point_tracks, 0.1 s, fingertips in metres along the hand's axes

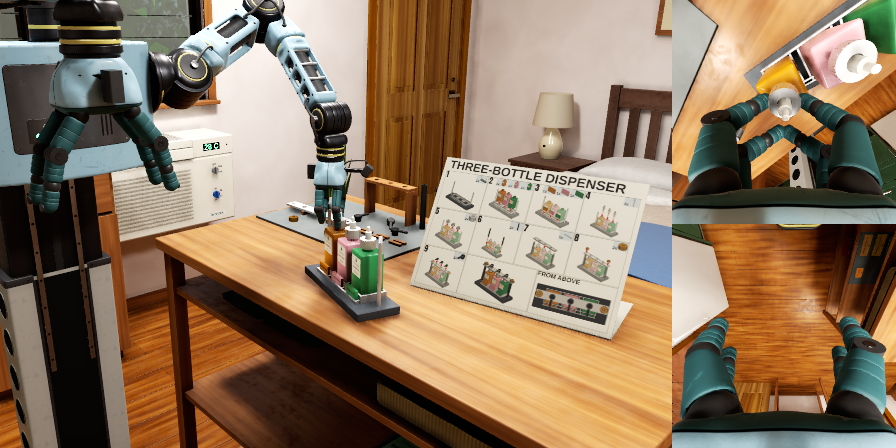R -246 -42 662, -1 95 31, 74 -20 64, 112, tips 19 -66 131, 19 66 131, -19 66 131, -19 -66 131. L -12 -9 1349, 0 95 31, -14 31 -94, 24, tips 19 20 130, 19 -20 130, -19 -5 125, -19 5 125. Base. Camera 548, 1 -95 -31
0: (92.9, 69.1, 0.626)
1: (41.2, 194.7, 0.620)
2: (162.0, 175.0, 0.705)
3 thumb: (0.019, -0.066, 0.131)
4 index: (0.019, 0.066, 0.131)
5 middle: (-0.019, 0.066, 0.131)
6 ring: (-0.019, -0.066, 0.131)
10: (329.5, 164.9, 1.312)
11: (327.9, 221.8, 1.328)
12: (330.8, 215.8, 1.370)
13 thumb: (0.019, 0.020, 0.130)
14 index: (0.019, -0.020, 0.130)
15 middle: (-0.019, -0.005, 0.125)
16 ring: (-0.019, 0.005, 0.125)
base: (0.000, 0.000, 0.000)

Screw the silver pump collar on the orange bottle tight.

0: (93.1, 69.3, 0.625)
1: (41.3, 194.9, 0.620)
2: (162.2, 175.2, 0.704)
10: (329.2, 165.3, 1.312)
11: (328.1, 221.8, 1.330)
12: (330.3, 216.9, 1.365)
13 thumb: (0.019, 0.021, 0.130)
14 index: (0.019, -0.021, 0.130)
15 middle: (-0.019, -0.006, 0.125)
16 ring: (-0.019, 0.006, 0.125)
